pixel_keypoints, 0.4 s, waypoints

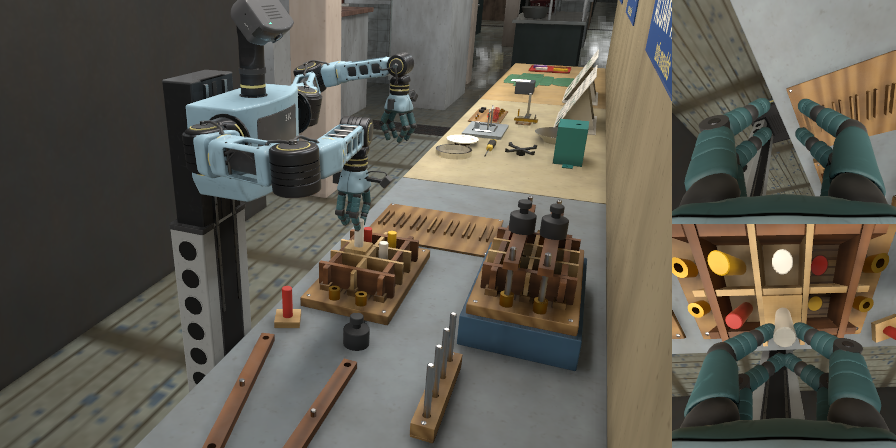R 41 -5 1418, -2 93 37, -40 33 -86, 15, tips 18 -15 129, 19 16 131, -19 5 127, -19 -5 127. L 194 -277 1859, 0 92 40, 73 27 -63, 28, tips 18 22 131, 19 -22 131, -19 -22 131, -19 21 131. Base. Camera 693, 0 -92 -39

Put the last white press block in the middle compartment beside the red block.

R517432503518501499514505508t500523489i500464477m500478485r500523484 L562311500t500500500i500500500m500500500r500500500 B500500500
